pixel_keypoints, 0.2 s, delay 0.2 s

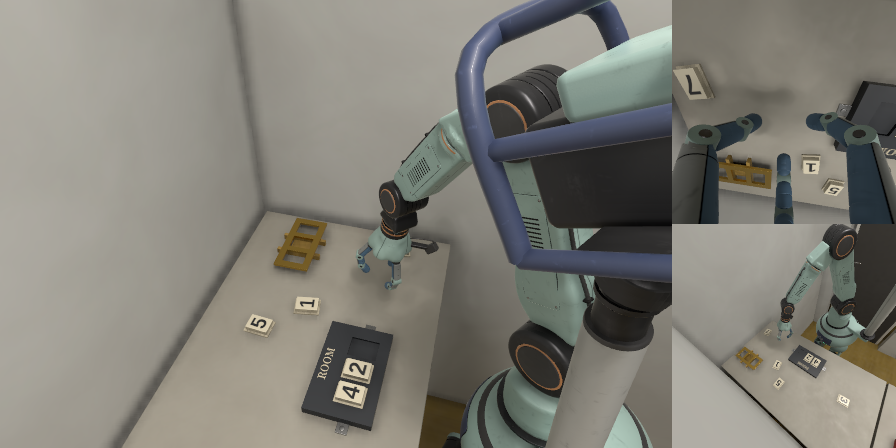R 109 110 1106, -9 66 75, -65 53 -55, 58, tips 0 -37 147, 32 19 147, -32 18 146. Base. Camera 920, -2 -74 -67

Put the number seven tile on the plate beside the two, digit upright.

R563475593564512582549536587t500500500i500500500m501500500
